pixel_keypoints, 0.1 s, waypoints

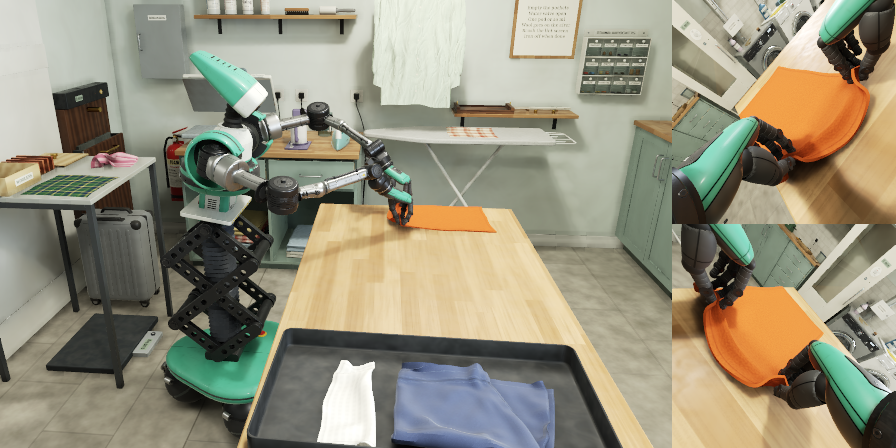R 226 -14 1956, 8 92 37, 96 -17 22, 0, tips 14 37 125, 21 51 126, 2 49 126, -13 47 122, -28 49 109. L 242 -84 2124, 5 93 35, -91 -11 41, 0, tips 20 -42 123, 27 -56 126, 5 -54 125, -13 -49 121, -28 -51 109. Base. Camera 879, 0 -93 -37

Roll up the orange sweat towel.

R558444498556493498562492498t505536483i498481491m504488493r500500500l500500500 L558420501556465501561466501t500473486i493518492m500508496r500499500l500500500 B500500500
